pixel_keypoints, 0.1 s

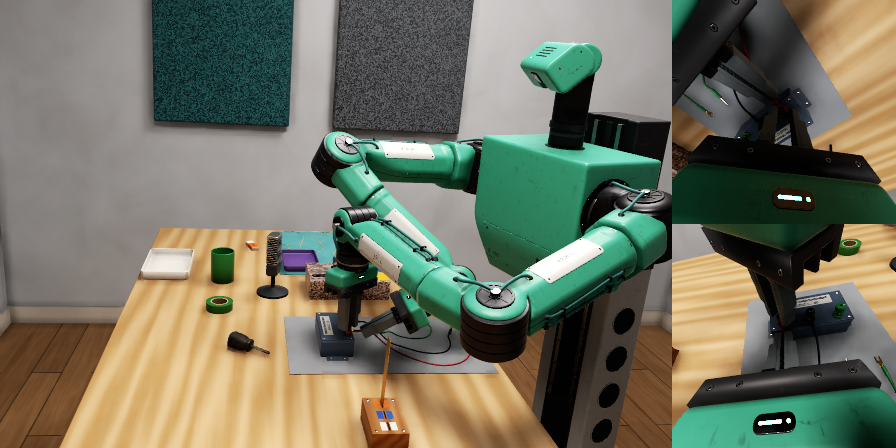R 64 218 1340, -89 46 3, -12 -30 95, 3. L 25 200 1331, -7 96 29, -68 16 -71, 19. Base. Camera 639, 6 -96 -29

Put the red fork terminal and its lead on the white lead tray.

R584617500532659503531654498 L515560499505646499517639499 B500500500
